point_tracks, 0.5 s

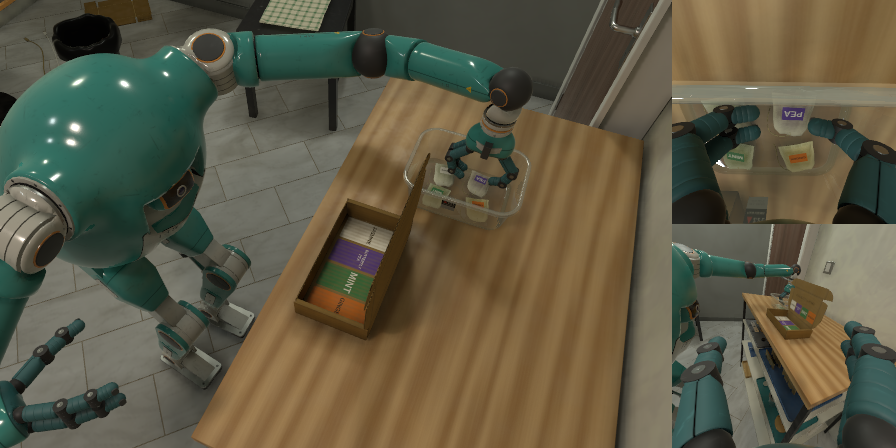R -320 179 659, 77 -48 43, 63 43 -65, 126, tips 0 -75 146, 12 74 147, -12 74 147. L 290 -94 1048, -2 58 82, 91 36 -23, 47, tips 0 33 129, 12 -31 131, -12 -31 131. Base. Camera 818, 1 -58 -82
0: (-8.2, 419.3, 0.607)
1: (72.9, 328.4, 0.706)
2: (108.3, 396.9, 0.611)
3: (0.000, -0.075, 0.146)
4: (0.012, 0.074, 0.147)
5: (-0.012, 0.074, 0.147)
10: (490.9, 136.4, 0.950)
11: (490.8, 183.3, 1.041)
12: (459.4, 172.4, 1.056)
13: (0.000, 0.033, 0.129)
14: (0.012, -0.031, 0.131)
15: (-0.012, -0.031, 0.131)
base: (0.000, 0.000, 0.000)

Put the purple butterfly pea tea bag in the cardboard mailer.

10: (489.2, 143.7, 0.965)
11: (489.3, 189.3, 1.055)
12: (458.4, 178.5, 1.071)
13: (0.000, 0.032, 0.129)
14: (0.012, -0.032, 0.131)
15: (-0.012, -0.032, 0.131)
